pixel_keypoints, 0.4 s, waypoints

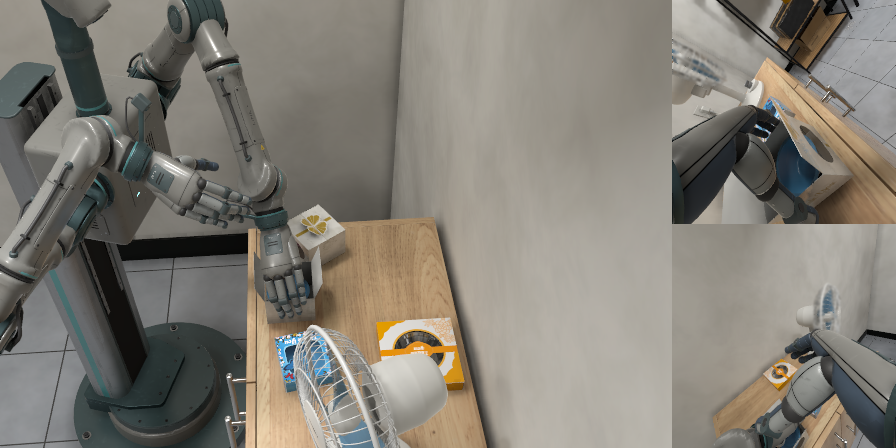R -177 -64 1216, 68 7 73, 57 58 -59, 93, tips 15 -10 122, 21 103 119, 4 105 123, -13 105 119, -28 101 98. L -100 129 1461, 26 67 70, -3 -72 70, 93, tips 17 24 115, 21 -111 115, 5 -110 120, -13 -108 117, -28 -105 96. Camera 1198, -1 -69 -72

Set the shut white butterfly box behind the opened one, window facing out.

R330428500 L427521487448549488447615487t500494502i500498499m499497499r500494498l500496497
